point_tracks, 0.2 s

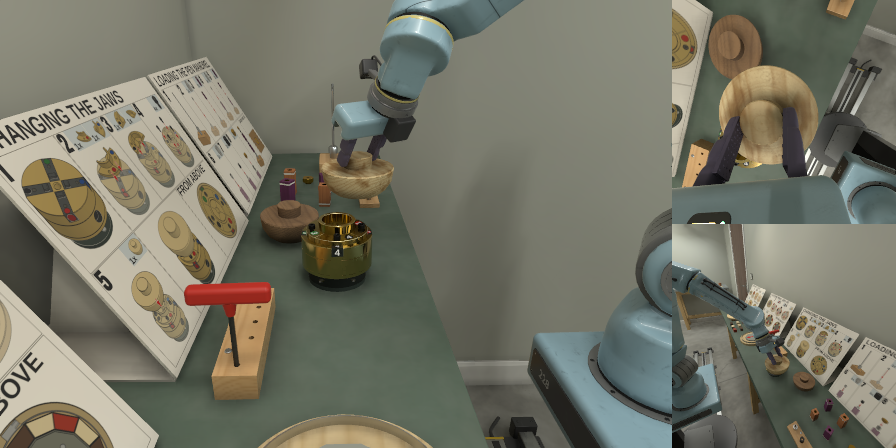R 52 -109 715, -26 62 74, 84 -23 49, 42. Camera 350, -1 -92 -40
0: (397.1, 85.0, 0.626)
1: (352.2, 154.6, 0.700)
2: (385.2, 148.3, 0.730)

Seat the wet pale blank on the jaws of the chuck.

0: (391.3, 88.9, 0.594)
1: (345.2, 162.0, 0.664)
2: (372.7, 155.3, 0.694)
